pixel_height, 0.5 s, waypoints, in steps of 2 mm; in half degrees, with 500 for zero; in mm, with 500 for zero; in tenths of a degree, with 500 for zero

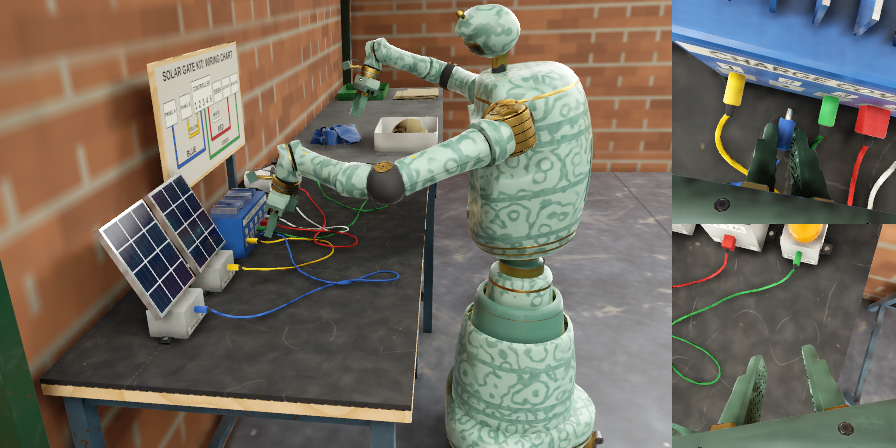R 51 385 2004, -38 92 -12, -32 0 95, 34. L -193 576 1451, -34 94 6, 16 -1 99, 13. Base. Camera 1465, -1 36 93, 100 4 0

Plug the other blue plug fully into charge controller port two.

R355112540 L264231443500500500487 B500500500
